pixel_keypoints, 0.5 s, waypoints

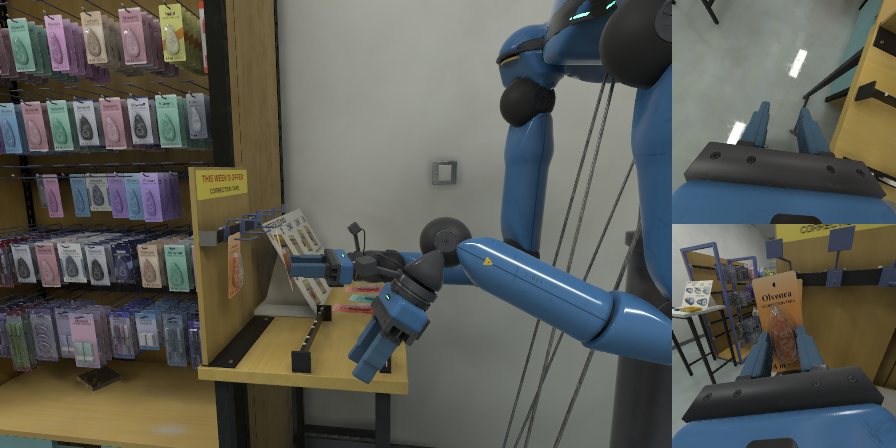R -91 92 810, -97 -3 -22, -20 -30 93, 36. L 39 212 561, -55 83 7, -9 -14 99, 40. Base. Camera 410, -2 -99 -14

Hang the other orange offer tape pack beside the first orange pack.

R504566413447562479449558440 L569610500 B500500500
